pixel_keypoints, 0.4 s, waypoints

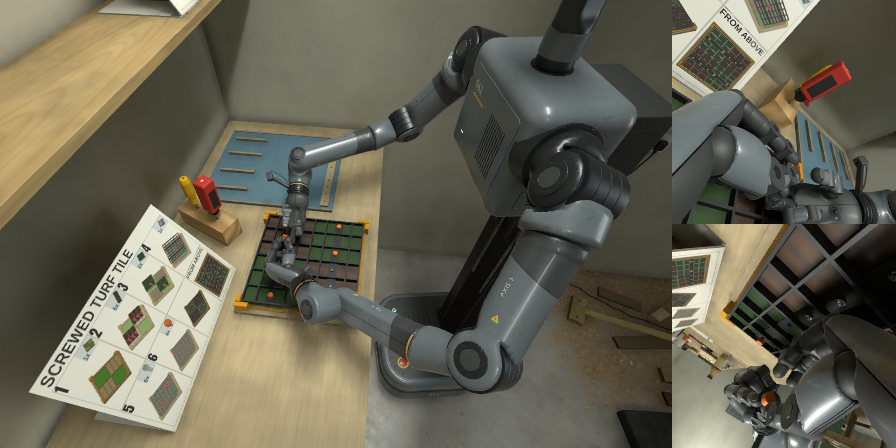R -139 20 940, -4 48 -88, -3 88 48, 26, tips 17 26 123, 25 68 124, 6 68 125, -13 40 67. L -139 50 897, 2 -72 69, 97 -17 -20, 0, tips 18 -39 124, 24 -54 126, 6 -44 68, -13 -41 61. Base. Camera 1726, 0 -63 -77

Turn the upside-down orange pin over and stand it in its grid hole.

R455486479447503474448529479t500500500i500500500m500500499r500500500 L441583500t502495499i500506498m500500500r500500500 B500500500
